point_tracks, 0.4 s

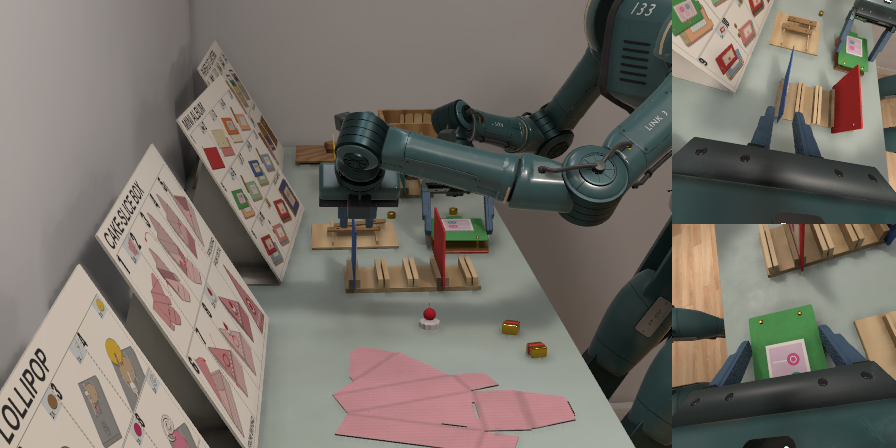R 211 5 1927, 0 92 -39, -100 1 2, 93. L 30 -8 1647, -2 48 87, 100 0 2, 26. Base. Camera 597, -2 -96 -29
0: (454.5, 163.2, 1.974)
1: (490.7, 225.4, 1.926)
2: (424.7, 226.3, 1.928)
10: (358.5, 175.1, 1.542)
11: (371.2, 217.7, 1.647)
12: (340.0, 217.6, 1.646)
base: (0.000, 0.000, 0.000)

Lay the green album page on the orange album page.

0: (454.5, 165.4, 1.976)
1: (489.9, 227.4, 1.927)
2: (425.9, 228.3, 1.929)
10: (358.5, 175.0, 1.542)
11: (371.2, 217.6, 1.647)
12: (339.9, 217.5, 1.646)
